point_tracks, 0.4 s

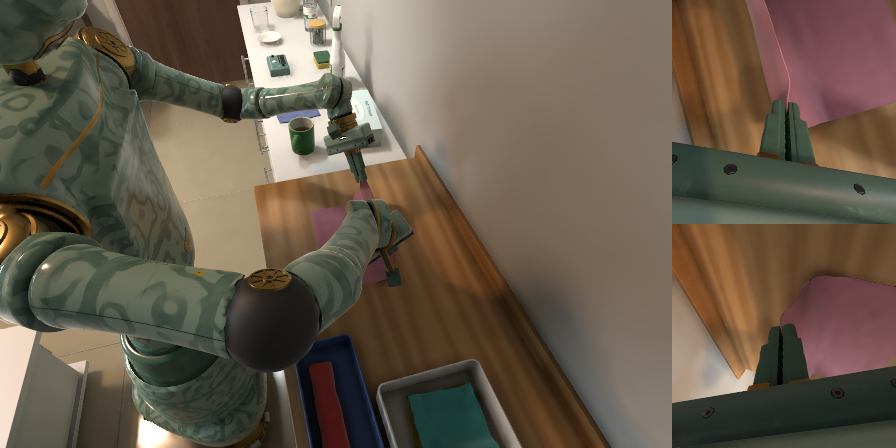R 115 51 802, 32 25 92, -80 58 12, 2. L 62 -117 947, 32 90 30, -82 11 56, 2. Base. Camera 767, -1 -64 -77
0: (377.5, 234.9, 0.692)
1: (393.9, 244.3, 0.801)
2: (385.3, 250.2, 0.803)
10: (344.5, 128.9, 0.911)
11: (356.0, 176.6, 0.953)
12: (363.6, 175.0, 0.941)
base: (0.000, 0.000, 0.000)

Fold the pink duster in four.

0: (365.1, 241.5, 0.706)
1: (384.6, 250.4, 0.813)
2: (377.2, 256.1, 0.816)
10: (335.5, 136.8, 0.920)
11: (348.3, 182.8, 0.967)
12: (355.7, 181.6, 0.952)
